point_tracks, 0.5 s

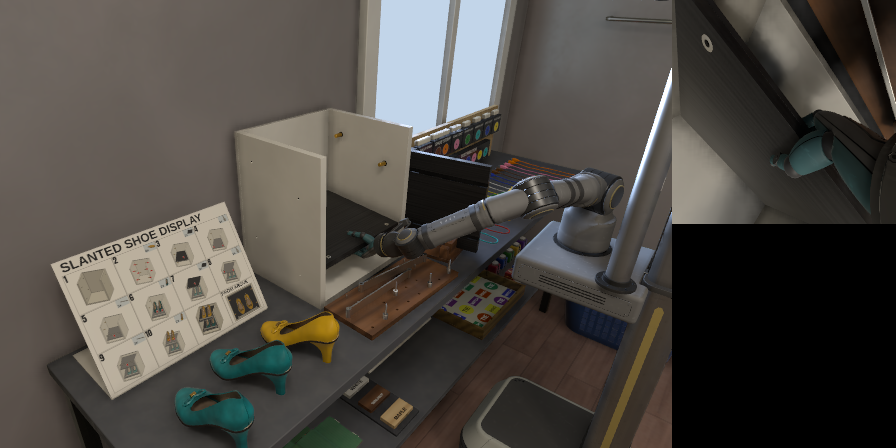R 39 35 1367, -77 -49 42, -15 77 62, 6, tips 13 31 103, 19 49 104, 5 49 105. Base. Camera 773, 2 -89 -45
0: (382.4, 256.8, 1.316)
1: (349.4, 231.9, 1.359)
2: (347.9, 238.7, 1.375)
3: (0.013, 0.031, 0.103)
4: (0.019, 0.049, 0.104)
5: (0.005, 0.049, 0.105)
base: (0.000, 0.000, 0.000)

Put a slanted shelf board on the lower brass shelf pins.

0: (379.4, 267.9, 1.339)
1: (347.0, 243.4, 1.382)
2: (345.8, 248.4, 1.395)
3: (0.017, 0.074, 0.070)
4: (0.016, 0.025, 0.091)
5: (0.003, 0.020, 0.083)
